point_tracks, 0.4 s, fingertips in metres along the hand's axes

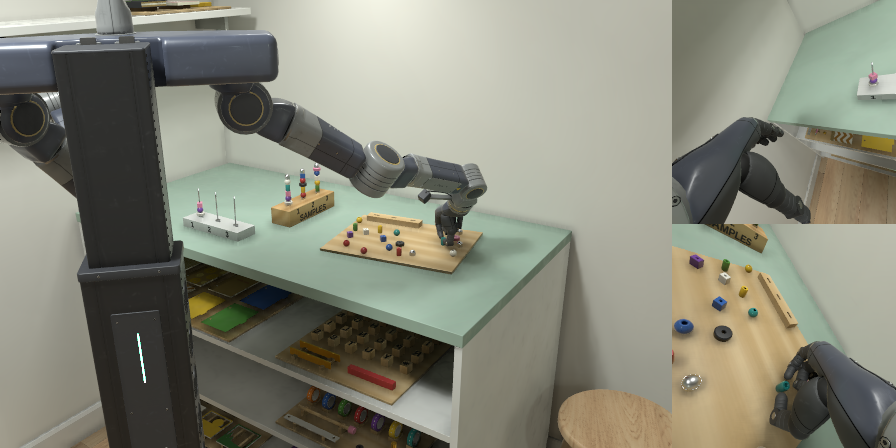R 284 49 1719, 2 92 39, -17 -38 91, 11, tips 17 29 106, 17 65 108, 7 43 74, -10 40 66, -22 39 60. L -630 -125 1661, 2 93 36, 17 35 -92, 96, tips 15 12 123, 21 -106 124, 4 -106 125, -13 -107 122, -28 -104 102. Base. Camera 683, -2 -93 -36
0: (445.3, 199.1, 1.672)
1: (445.0, 244.1, 1.705)
2: (441.3, 239.4, 1.733)
3 thumb: (0.017, 0.029, 0.106)
4 index: (0.017, 0.065, 0.108)
5 middle: (0.007, 0.043, 0.074)
6 ring: (-0.010, 0.040, 0.066)
7 little: (-0.022, 0.039, 0.060)
10: (79.5, 127.3, 1.618)
11: (82.8, 180.4, 1.607)
12: (91.1, 167.7, 1.715)
13 thumb: (0.015, 0.012, 0.123)
14 index: (0.021, -0.106, 0.124)
15 middle: (0.004, -0.106, 0.125)
16 ring: (-0.013, -0.107, 0.122)
17 little: (-0.028, -0.104, 0.102)
base: (0.000, 0.000, 0.000)

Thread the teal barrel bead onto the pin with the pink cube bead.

0: (445.1, 201.8, 1.675)
1: (444.8, 246.6, 1.708)
2: (441.3, 242.0, 1.735)
3 thumb: (0.017, 0.031, 0.106)
4 index: (0.017, 0.063, 0.108)
5 middle: (0.007, 0.043, 0.075)
7 little: (-0.021, 0.039, 0.060)
10: (79.4, 127.3, 1.618)
11: (82.7, 180.4, 1.607)
12: (91.1, 167.6, 1.714)
